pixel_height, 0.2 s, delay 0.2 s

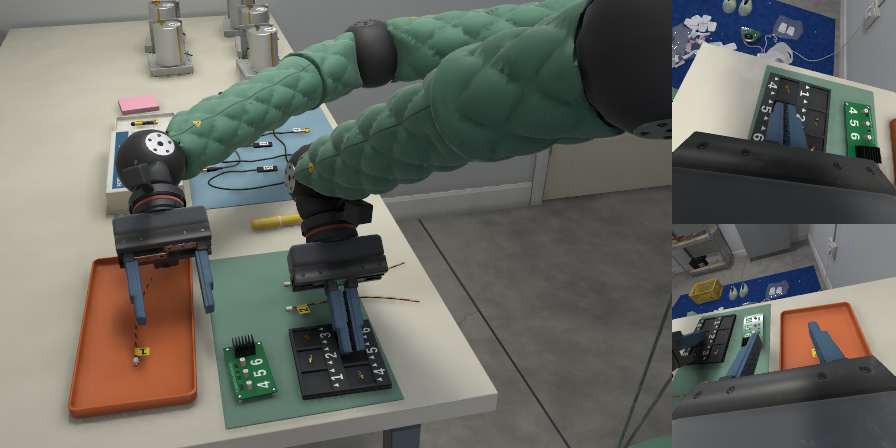R -188 508 686, 25 47 -85, -96 0 -29, 66. L 15 552 672, 17 68 -71, -97 0 -24, 4. Camera 571, 0 50 86, 100 0 0

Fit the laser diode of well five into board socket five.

R174306062 L349333033502502499496
